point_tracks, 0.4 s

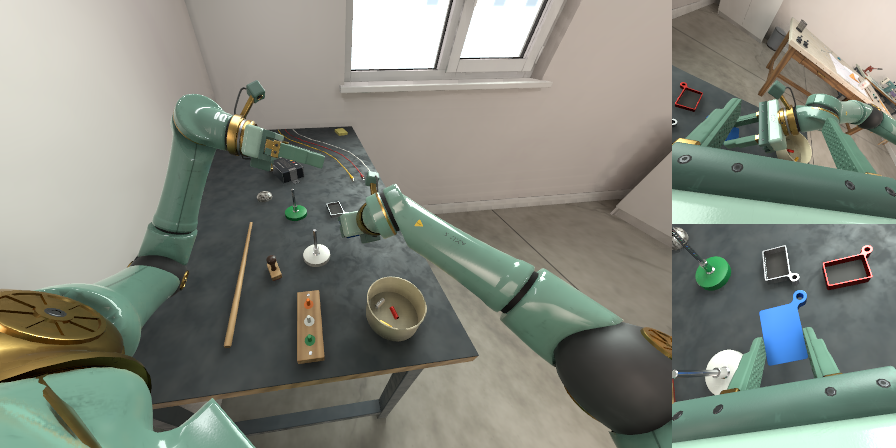R 44 8 576, -22 14 97, 95 -19 25, 44. L -37 -124 426, 95 24 18, 10 32 -94, 95. Camera 449, 0 -76 -65
0: (369.5, 218.8, 0.461)
1: (340.4, 228.4, 0.568)
2: (363.6, 223.7, 0.584)
10: (250.9, 138.9, 0.405)
11: (315.9, 159.7, 0.372)
12: (314.9, 156.9, 0.481)

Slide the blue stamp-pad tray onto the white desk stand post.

0: (384.5, 221.8, 0.427)
1: (345.7, 218.7, 0.529)
2: (365.6, 213.6, 0.547)
10: (262.0, 135.3, 0.421)
11: (319.6, 151.3, 0.367)
12: (323.5, 163.7, 0.481)
